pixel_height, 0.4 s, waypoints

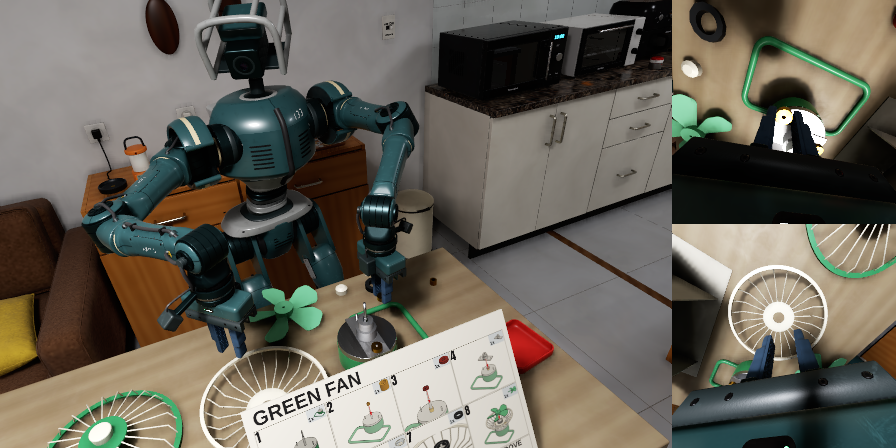R -233 562 539, 0 100 0, -92 0 40, 28. L 47 634 735, 0 100 0, 52 0 -85, 22. Base. Camera 759, -4 52 85, 100 9 0

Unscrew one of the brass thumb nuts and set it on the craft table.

R250342191500575500500 L415294092500536500478 B500500500
